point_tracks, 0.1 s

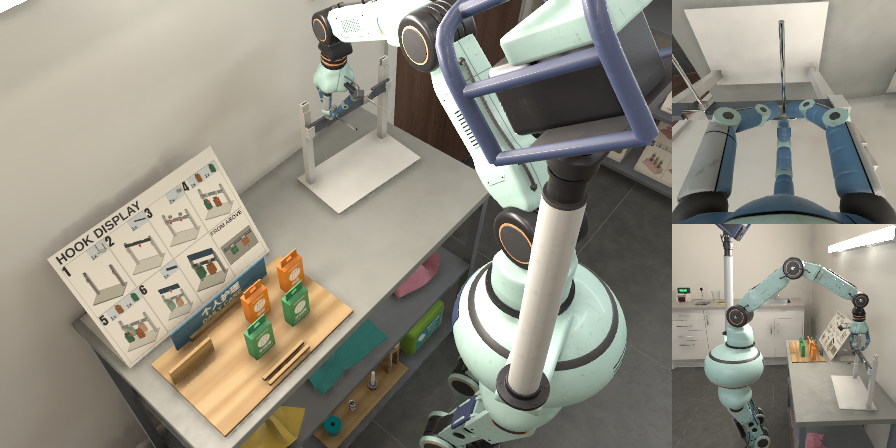R -6 -277 1589, -1 59 81, -99 12 -10, 14, tips 0 -14 144, 11 5 144, -16 9 146. Base. Camera 1264, -3 -64 -77
0: (332.8, 71.0, 1.492)
1: (339.5, 108.5, 1.591)
2: (325.7, 110.0, 1.587)
3: (0.000, -0.014, 0.144)
4: (0.011, 0.005, 0.144)
5: (-0.016, 0.009, 0.146)
base: (0.000, 0.000, 0.000)

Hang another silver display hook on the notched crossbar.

0: (332.9, 72.8, 1.496)
1: (336.8, 110.4, 1.594)
2: (328.5, 111.3, 1.592)
3: (0.000, -0.011, 0.143)
4: (0.006, 0.005, 0.142)
5: (-0.007, 0.002, 0.141)
